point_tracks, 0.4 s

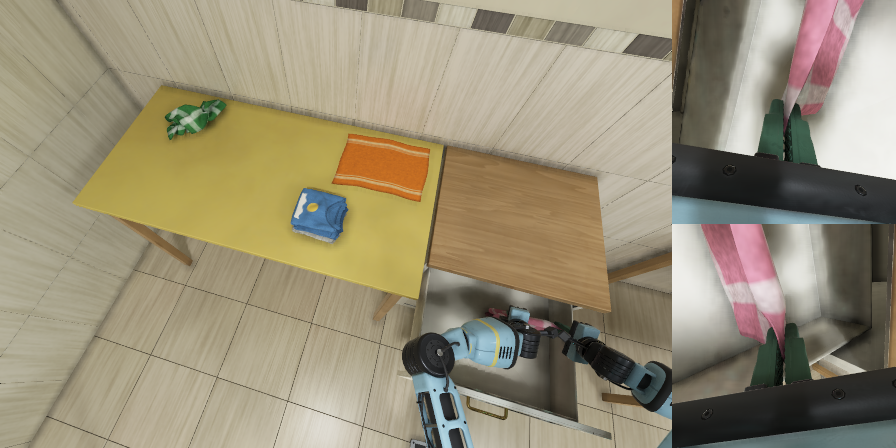R 740 342 993, 6 -13 99, 22 -96 -14, 5. L 587 309 1009, 36 -5 93, -15 98 10, 4. Base. Camera 1787, -1 -43 -90
0: (585.5, 345.3, 0.874)
1: (556.5, 329.3, 0.995)
2: (558.9, 322.5, 0.991)
10: (516.3, 327.8, 0.897)
11: (508.2, 317.9, 1.011)
12: (509.7, 311.2, 1.008)
base: (0.000, 0.000, 0.000)

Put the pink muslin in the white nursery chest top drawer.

0: (583.3, 355.9, 0.873)
1: (553.9, 341.3, 0.993)
2: (555.5, 335.5, 0.992)
10: (513.6, 337.8, 0.896)
11: (505.2, 329.7, 1.008)
12: (506.2, 323.9, 1.008)
